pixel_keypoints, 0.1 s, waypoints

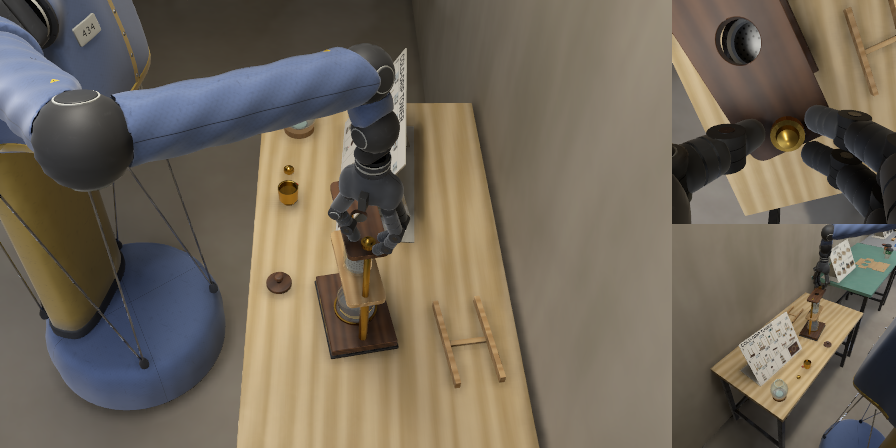R 58 23 1385, -1 65 76, 94 27 -21, 28, tips 0 -26 176, 15 25 178, -15 25 178. Base. Camera 1421, 1 -66 -75

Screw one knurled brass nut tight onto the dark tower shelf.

R533451498519523491540512506t500501500i500501500m500500500 B500499500
